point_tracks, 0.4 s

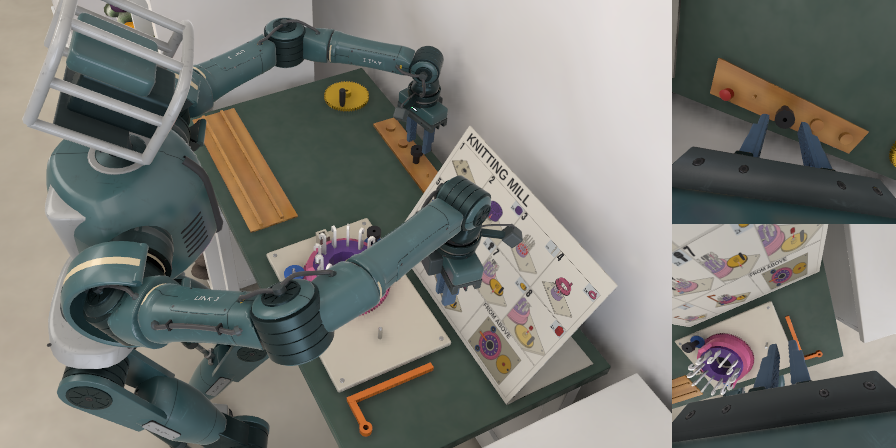R 177 110 1138, 0 67 75, 29 71 -64, 14. L 189 -187 1608, 1 67 74, -61 -59 54, 41. Base. Camera 1143, 0 -67 -74
0: (454.2, 243.0, 1.048)
1: (440.7, 283.0, 1.149)
2: (449.0, 299.5, 1.127)
10: (422.3, 98.5, 1.518)
11: (409.1, 133.7, 1.624)
12: (427.2, 147.9, 1.591)
base: (0.000, 0.000, 0.000)

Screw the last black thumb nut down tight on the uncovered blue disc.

0: (454.2, 243.0, 1.048)
1: (440.7, 283.0, 1.149)
2: (449.0, 299.4, 1.127)
10: (421.2, 105.7, 1.532)
11: (407.5, 140.3, 1.637)
12: (426.0, 154.2, 1.605)
